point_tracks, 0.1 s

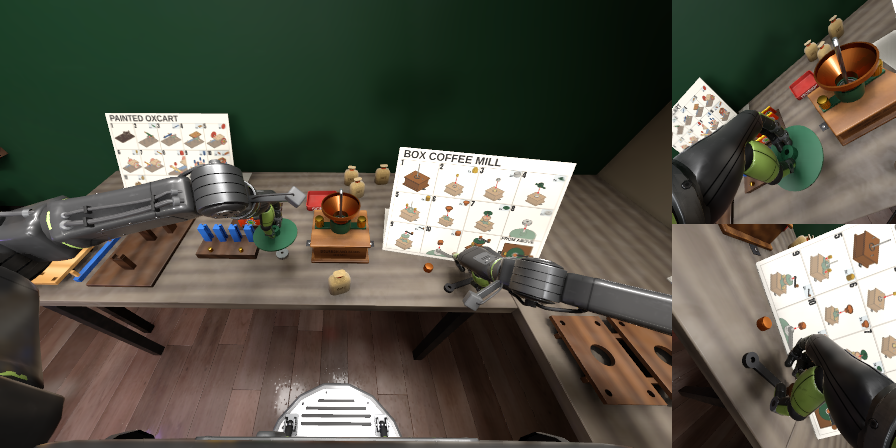R 351 142 595, 30 57 76, -33 -69 65, 16, tips 18 25 107, 17 68 108, 6 44 74, -10 40 66, -21 39 60. L -149 10 531, 0 68 73, 0 73 -68, 16, tips 15 -31 124, 24 -63 125, 6 -61 125, -10 -43 56, -22 -42 51. Base. Head 0 47. Camera 560, 0 -69 -73
0: (474.7, 255.3, 0.504)
1: (472.0, 282.1, 0.583)
2: (462.4, 270.8, 0.607)
3: (0.018, 0.025, 0.107)
4: (0.017, 0.068, 0.108)
5: (0.006, 0.044, 0.074)
6: (-0.010, 0.040, 0.066)
7: (-0.021, 0.039, 0.060)
10: (260.0, 186.9, 0.443)
11: (270.6, 233.2, 0.519)
12: (273.6, 221.9, 0.543)
13: (0.015, -0.031, 0.124)
14: (0.024, -0.063, 0.125)
15: (0.006, -0.061, 0.125)
16: (-0.010, -0.043, 0.056)
17: (-0.022, -0.042, 0.051)
base: (0.000, 0.000, 0.000)
head: (0.004, 0.813)

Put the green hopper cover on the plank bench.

0: (474.6, 255.4, 0.504)
1: (471.9, 282.2, 0.584)
2: (462.3, 270.9, 0.607)
3: (0.017, 0.026, 0.107)
10: (245.8, 206.7, 0.458)
11: (258.8, 246.5, 0.538)
12: (260.8, 239.7, 0.553)
13: (0.017, -0.049, 0.118)
14: (0.022, -0.054, 0.122)
15: (0.006, -0.052, 0.121)
